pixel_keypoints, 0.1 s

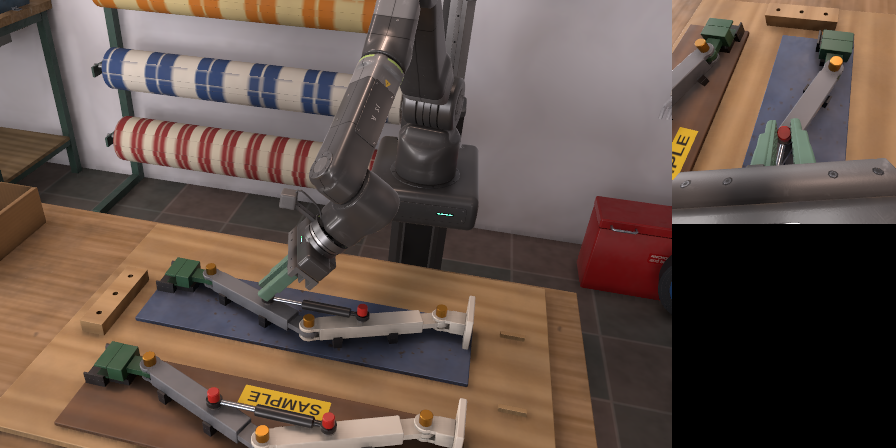R -110 103 985, -70 61 36, -5 -55 84, 15. Base. Camera 717, 3 -84 -55

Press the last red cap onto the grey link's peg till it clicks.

R482526500431598506432586493
